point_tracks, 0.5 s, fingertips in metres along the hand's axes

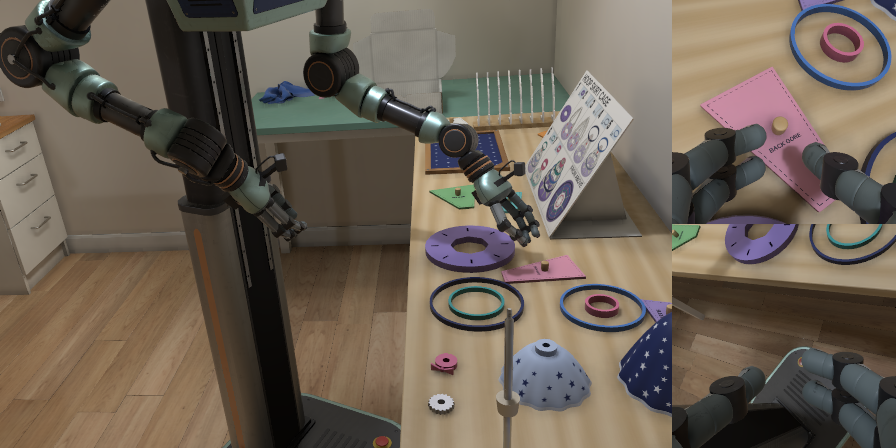R -77 -6 1169, 59 48 65, 26 66 -71, 23, tips 0 -21 146, 12 19 147, -12 19 147. L 378 24 1311, 54 83 -13, -59 27 -76, 23, tips 0 21 145, 12 -20 147, -12 -20 147. Base. Camera 1469, -10 -90 -43
0: (246.1, 184.7, 1.091)
1: (289.1, 211.6, 1.184)
2: (294.2, 227.5, 1.154)
3 thumb: (0.000, -0.021, 0.146)
4 index: (0.012, 0.019, 0.147)
5 middle: (-0.012, 0.019, 0.147)
10: (489.9, 185.5, 1.326)
11: (520.4, 237.9, 1.294)
12: (528.4, 231.8, 1.327)
13 thumb: (0.000, 0.021, 0.145)
14 index: (0.012, -0.020, 0.147)
15 middle: (-0.012, -0.020, 0.147)
base: (0.000, 0.000, 0.000)

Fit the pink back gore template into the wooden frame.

0: (245.9, 185.0, 1.090)
1: (289.0, 211.8, 1.184)
2: (294.1, 227.7, 1.153)
4 index: (0.012, 0.020, 0.147)
5 middle: (-0.012, 0.020, 0.147)
10: (484.5, 192.3, 1.341)
11: (521.2, 239.3, 1.297)
12: (525.4, 236.5, 1.335)
